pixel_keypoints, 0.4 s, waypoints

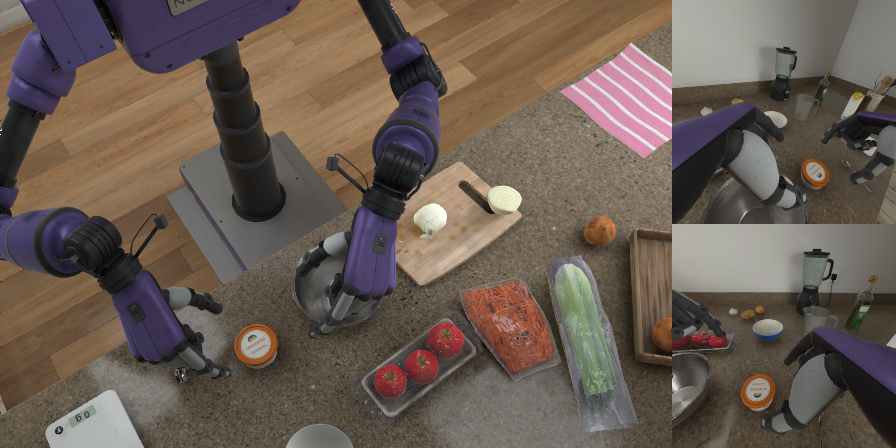R -257 249 1479, 57 33 76, 21 83 -51, 84, tips 26 7 218, 26 157 220, 11 76 130, -17 71 115, -37 68 104. L -53 159 1447, -64 52 56, -20 -82 54, 82, tips 27 -8 218, 27 -156 219, 11 -76 130, -17 -70 116, -37 -69 104. Camera 2400, -6 -53 -85

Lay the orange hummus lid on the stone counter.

R354656519390640519396709516t500500500i500500500m500500500r500500500l500500500 L503582500464588503473656502t500500500i500500500m500500500r500500500l501500500
